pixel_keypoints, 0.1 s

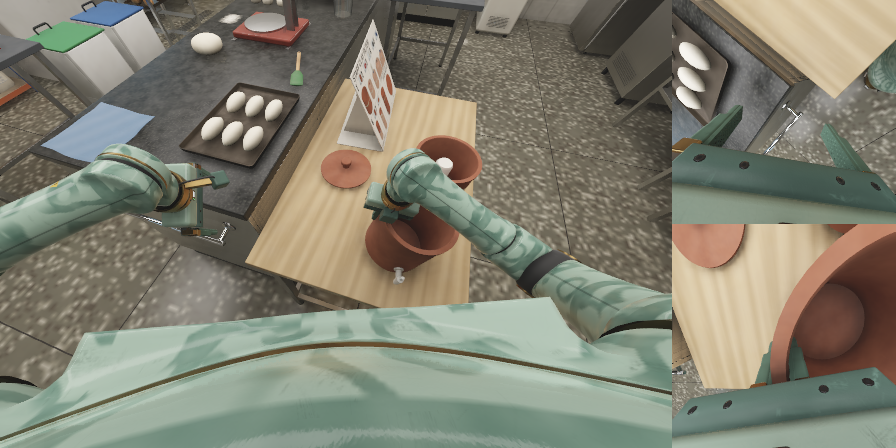R 113 -21 587, -10 30 95, 96 26 2, 12. L -285 -42 507, -4 8 100, 5 100 -7, 110. Base. Camera 650, 0 -48 -88

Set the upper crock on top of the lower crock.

R546459517533487515541489512 L339455499375514499374429499 B500500500
